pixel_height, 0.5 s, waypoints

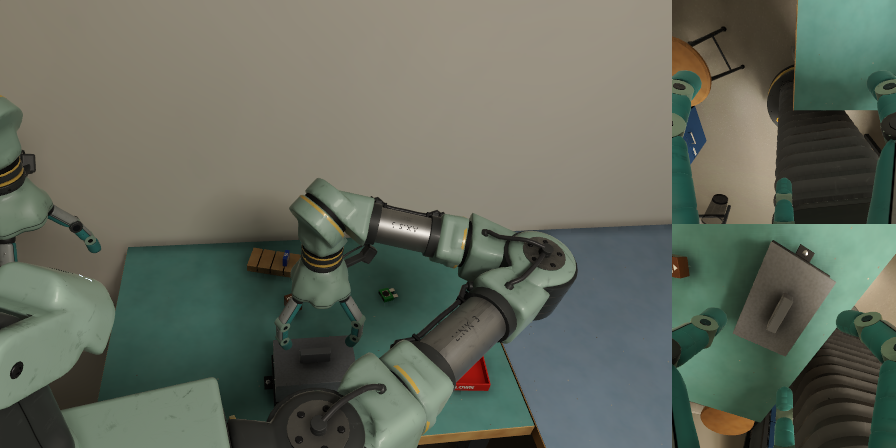R 15 741 603, 0 100 1, 10 1 -100, 101, tips 0 -62 147, 49 29 147, -49 29 147. L -385 609 579, 0 100 0, 79 0 61, 142, tips 0 82 147, 71 -41 147, -71 -41 147. Camera 903, 4 66 75, 100 -6 0

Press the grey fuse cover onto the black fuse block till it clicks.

R316320171499500500541t500479499i522512499m478512499 L034266295500501500500
